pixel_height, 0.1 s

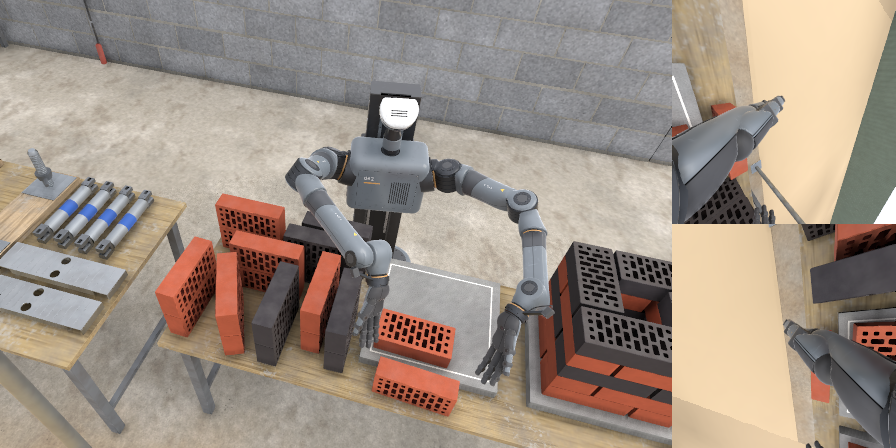R 177 1109 658, 38 20 -90, -33 94 7, 25, tips 58 103 74, 33 139 102, 6 151 105, -22 144 97. L 436 1104 612, -89 -10 -45, -13 -89 45, 28, tips 58 -103 74, 33 -143 97, 6 -153 101, -22 -144 97. Base. Camera 1455, 3 72 69, 100 -5 0

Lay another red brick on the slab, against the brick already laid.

R380344297500500500501t500500500i500504495m500503497r500500500 L477361301500498501499t500500499i500500500m500501501r500500500 B500500500
